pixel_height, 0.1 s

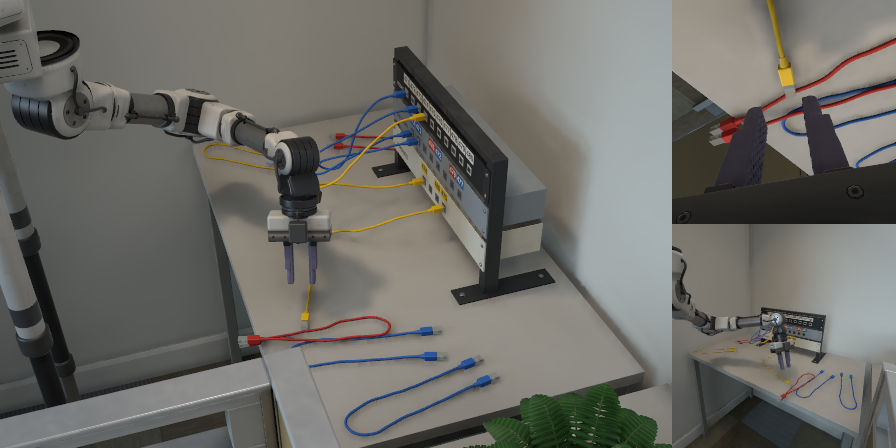R -104 1023 1267, -1 94 -33, 100 0 -5, 28. Base. Camera 1111, -2 58 81, 100 4 0

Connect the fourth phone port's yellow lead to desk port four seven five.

R302279080494501500500 B500500500
